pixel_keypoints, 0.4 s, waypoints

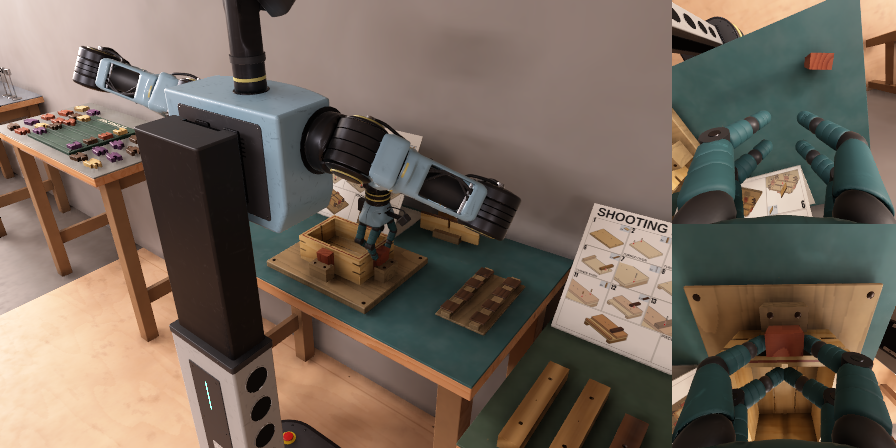R 97 60 1310, 0 86 51, -65 38 -65, 29, tips 19 -22 130, 19 23 131, -19 5 125, -19 -6 125. L -321 -130 1553, 4 87 48, -50 -41 77, 26, tips 19 21 131, 19 -21 131, -19 -21 131, -19 21 131. Base. Camera 781, -4 -87 -49

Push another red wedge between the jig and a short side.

R541471500543530498533540502t500499500i500502500m500501500r500498500 L384374499386427501393437497t500501500i500501500r500499500 B500500500
